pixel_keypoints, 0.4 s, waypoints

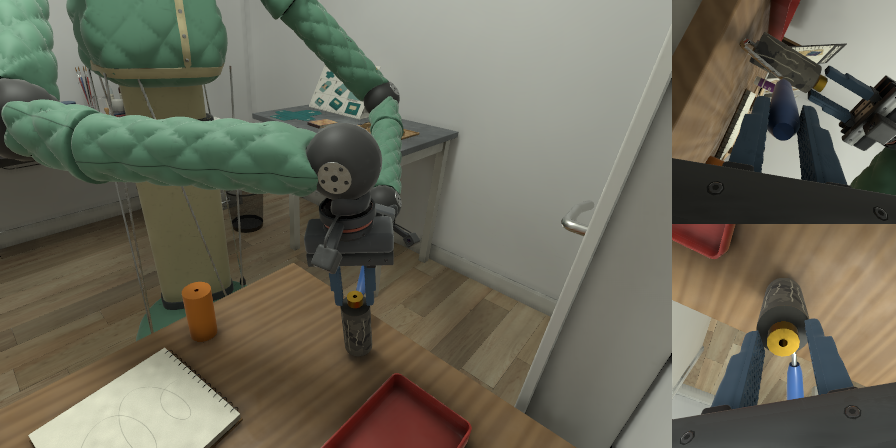R 27 103 538, 9 83 55, -99 3 11, 34. L 65 72 699, -20 57 -80, 20 -77 -60, 23. Base. Camera 472, 3 -88 -48

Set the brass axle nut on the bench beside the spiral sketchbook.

R512502501525604504511605497 L541501501535546505531566497 B500500500
